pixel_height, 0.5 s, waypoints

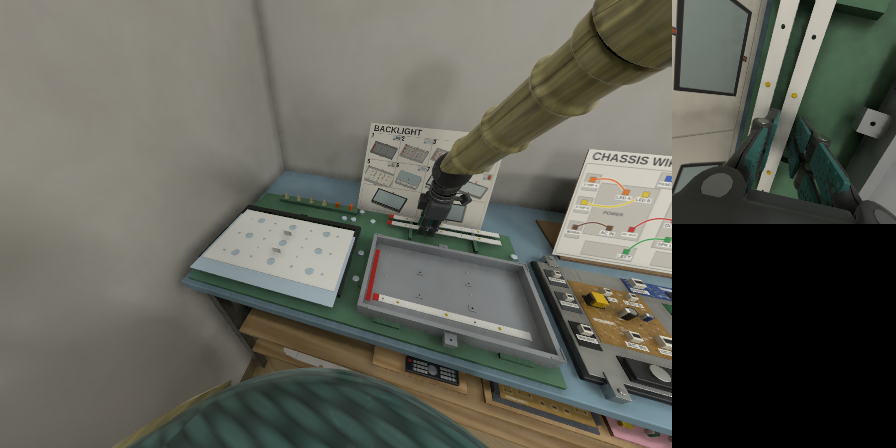R 288 483 521, 7 98 20, -27 21 -94, 23. Base. Head 30 42. Camera 521, 0 67 74, 100 0 0

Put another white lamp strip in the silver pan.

R426226039475500507500 B500500500
